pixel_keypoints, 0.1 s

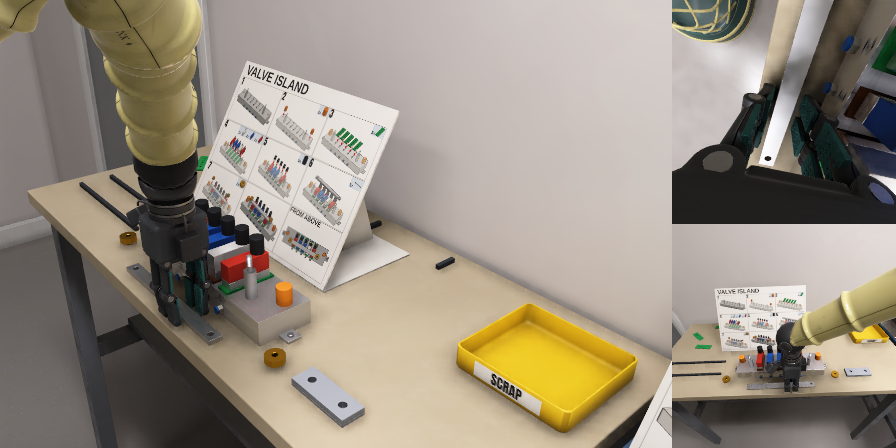R -225 116 995, 0 89 45, 77 -29 57, 32. Camera 570, 0 -89 -45

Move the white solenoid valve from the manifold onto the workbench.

R338493492
